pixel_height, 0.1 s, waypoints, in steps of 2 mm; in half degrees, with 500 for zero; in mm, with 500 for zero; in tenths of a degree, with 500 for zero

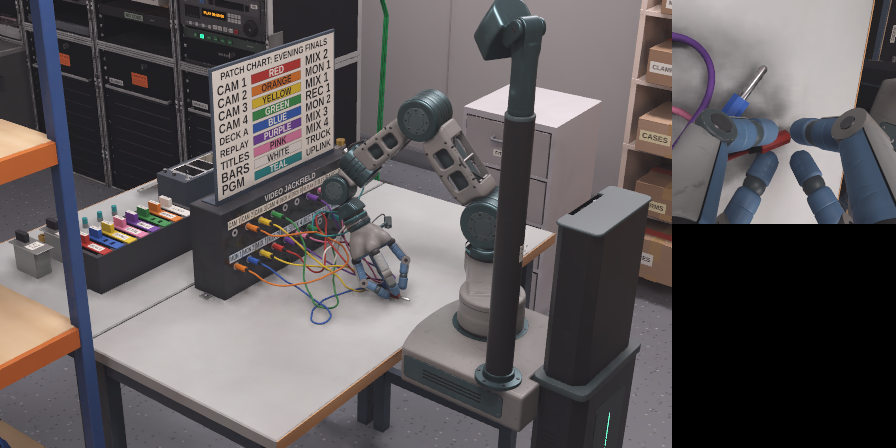R 134 1140 2060, 48 81 -34, 5 -41 -91, 22, tips 0 -20 158, 21 0 157, 0 21 158, -21 0 157. Base. Camera 2016, 0 43 90, 100 0 0

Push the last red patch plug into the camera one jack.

R392286438501500501495i495500500m500495500r500500500 B500500500
